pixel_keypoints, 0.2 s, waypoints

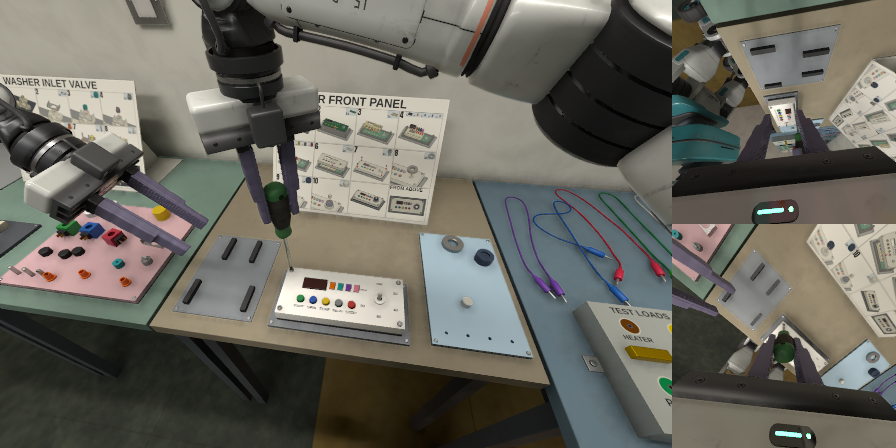R -85 -23 389, 1 70 71, 89 -33 32, 32. L -231 15 413, 70 57 43, 14 -70 70, 46. Base. Camera 450, 0 -71 -70

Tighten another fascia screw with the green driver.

R427363510436479523450477488 L272440500 B500500500
